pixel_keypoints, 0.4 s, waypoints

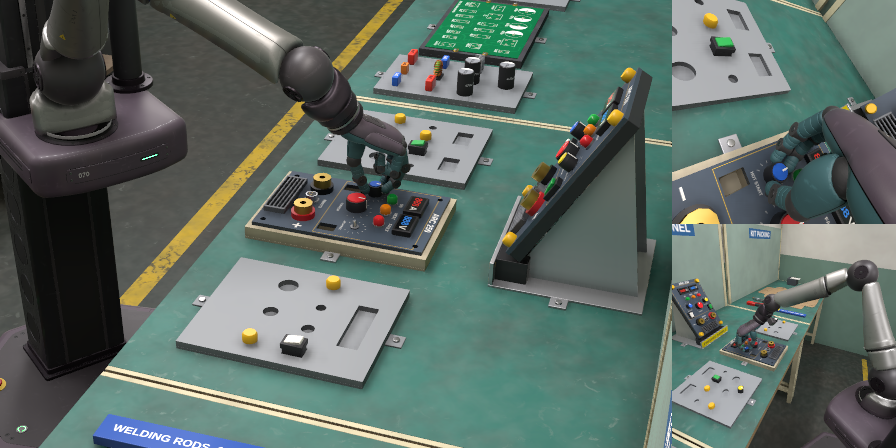R 61 -60 1710, 0 85 53, 94 -17 28, 16, tips 16 30 124, 24 62 125, 6 61 125, -10 42 58, -21 41 53. Base. Camera 870, 0 -86 -51

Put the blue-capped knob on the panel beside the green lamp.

R540338501525446500550439501t500497500i500504500m500504500r500500499l500500500 B500500500
